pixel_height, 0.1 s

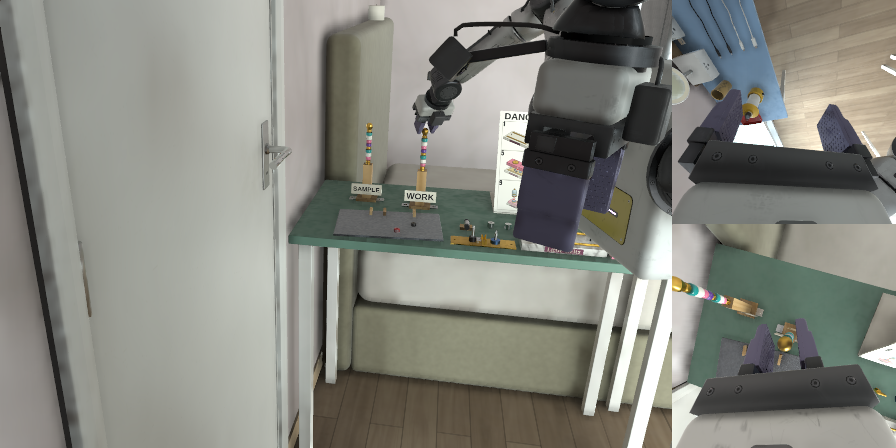R 256 361 1692, -16 79 59, 96 0 27, 29. L 170 147 416, -6 100 -1, 57 4 82, 94. Camera 598, 1 36 93, 100 -2 0

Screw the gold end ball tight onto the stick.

R424126235484500495500 L566207451
